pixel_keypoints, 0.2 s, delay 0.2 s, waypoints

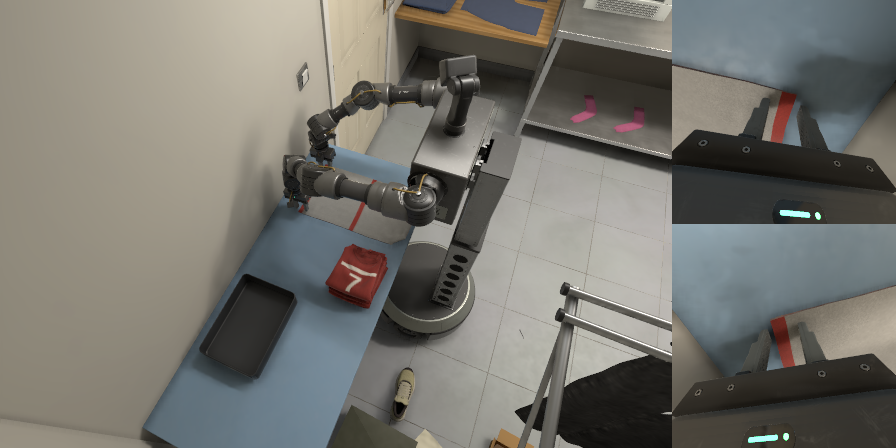R -48 -277 1989, 14 54 83, 90 28 -33, 39. L -154 -77 1876, 14 55 83, -90 -28 34, 39. Base. Camera 1573, -6 -52 -85

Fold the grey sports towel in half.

R485387501484411501494415501 L459450501460472501471477501 B501500500
